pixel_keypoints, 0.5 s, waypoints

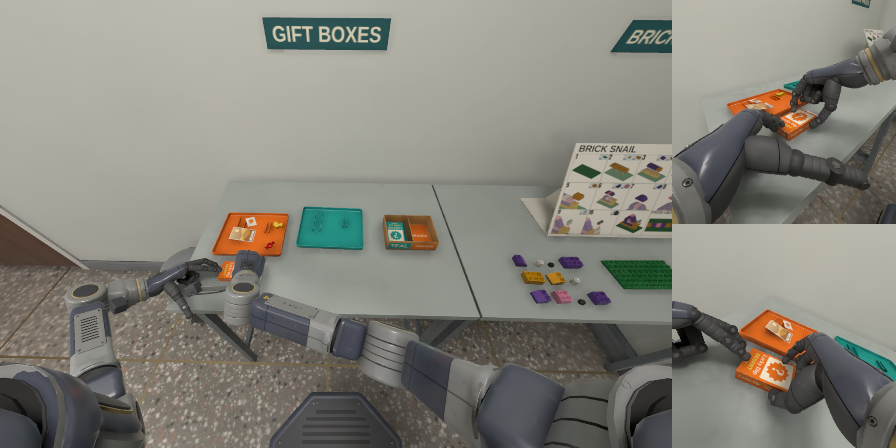R -275 138 711, -34 40 85, 0 -91 42, 29, tips 16 17 124, 15 77 125, 6 45 63, -10 43 56, -22 42 51. L -369 180 688, 64 50 58, -36 87 -35, 96, tips 87 23 93, 23 -103 125, 3 -105 126, -9 -37 59, -21 -38 54. Base. Head 0 49. Camera 649, 0 -66 -75

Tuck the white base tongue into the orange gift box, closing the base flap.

R407553504406578507408561498t500508499i501490499m500500500r500500500l500500500 L311575451350624477367562484t500500500i500499500m502499499r500500500l500500500 B500500500 E501500
